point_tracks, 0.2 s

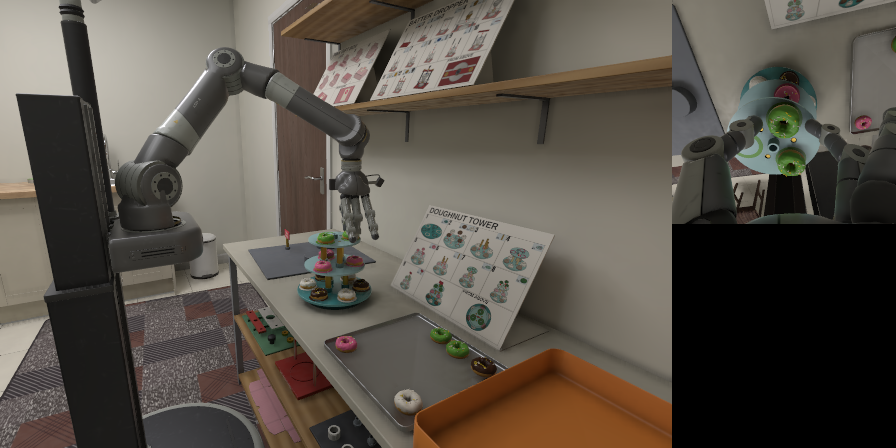R 45 15 1051, 0 97 24, 25 23 -94, 58, tips 0 -41 176, 30 124 157, 0 40 179, -30 117 163. Base. Camera 1246, 0 -97 -24
0: (350.2, 188.2, 1.022)
1: (346.2, 224.9, 1.088)
2: (353.8, 231.3, 1.015)
3: (0.000, -0.041, 0.176)
4: (0.030, 0.124, 0.157)
5: (0.000, 0.040, 0.179)
6: (-0.030, 0.117, 0.163)
base: (0.000, 0.000, 0.000)

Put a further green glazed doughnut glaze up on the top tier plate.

0: (352.1, 183.2, 1.015)
1: (348.0, 220.4, 1.081)
2: (355.8, 226.6, 1.007)
3: (0.000, -0.042, 0.177)
4: (0.030, 0.125, 0.158)
6: (-0.030, 0.124, 0.157)
